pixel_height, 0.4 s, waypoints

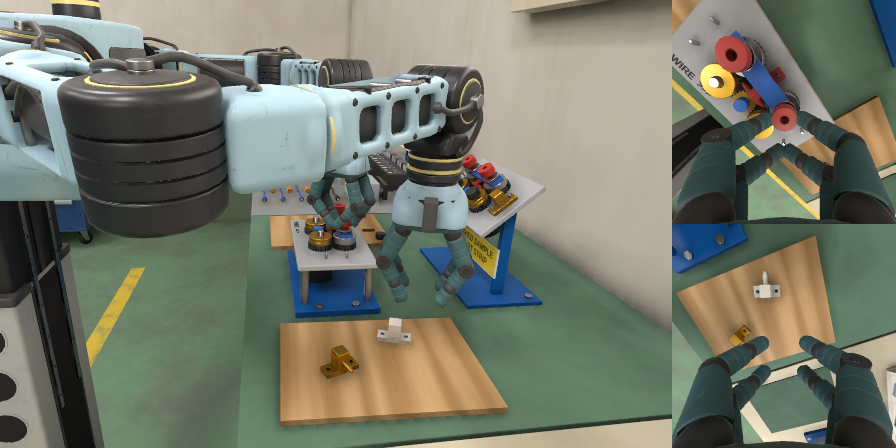R 113 256 493, 1 100 1, 98 0 -20, 31, tips 19 -23 131, 19 24 131, -19 23 131, -19 -23 131. L 14 253 714, 0 100 0, 88 0 -47, 19, tips 20 18 130, 19 -17 130, -19 -5 126, -19 5 126. Base. Camera 392, 1 34 94, 100 -3 0

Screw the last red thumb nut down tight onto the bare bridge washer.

R421285136500500500499t500499500i500500501m500500500r500500500 L338219139500501500518t499510500i500490500m500485503r500515503 B500500500
